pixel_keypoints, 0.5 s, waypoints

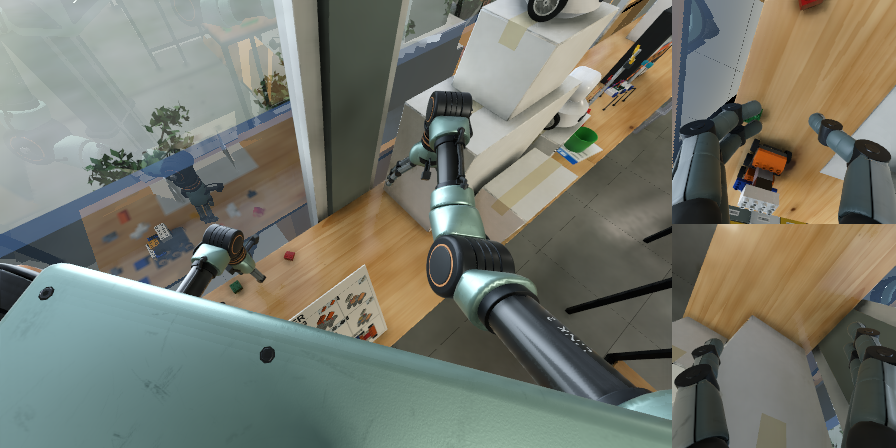R 222 -110 742, 0 49 87, -97 -21 12, 126, tips 0 -75 146, 12 74 147, -12 74 147. L -265 155 844, 0 49 87, 86 45 -25, 49, tips 0 35 145, 12 -31 146, -12 -31 146. Base. Camera 928, 0 -49 -87

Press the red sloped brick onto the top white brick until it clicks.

R593392501 L445517628459542621442537605t500498500i500500501m500500501 B500500500
